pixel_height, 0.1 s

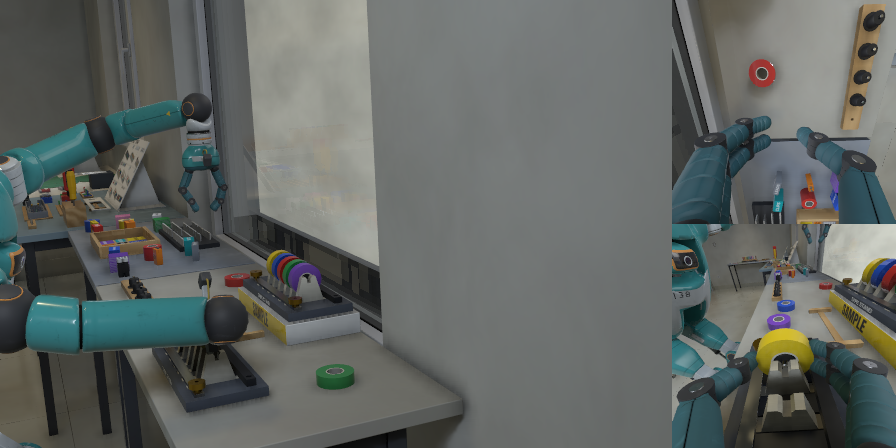R -270 420 1339, -36 32 88, 93 3 38, 52, tips 0 -35 145, 12 34 146, -12 35 146. L -337 294 1921, -1 100 0, -95 0 -32, 28, tips 0 23 145, 12 -22 147, -12 -22 147. Base. Camera 487, -1 18 98, 100 6 0

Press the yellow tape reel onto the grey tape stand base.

R194329061500500500485t500525493i500481495m500480496 L204204192500500500499t500500499i500500500m500500500 B500500500
